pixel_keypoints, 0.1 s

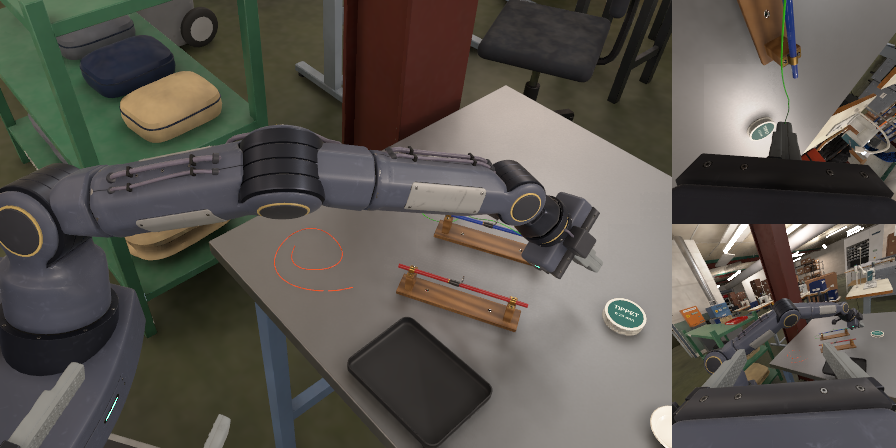R -147 141 474, 25 -62 74, 94 33 -4, 110. L 387 58 938, 70 45 55, 52 -85 2, 0. Camera 1595, 0 -70 -71

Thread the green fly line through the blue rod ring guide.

R217920500230731500387816500 L717526515761569511754585510
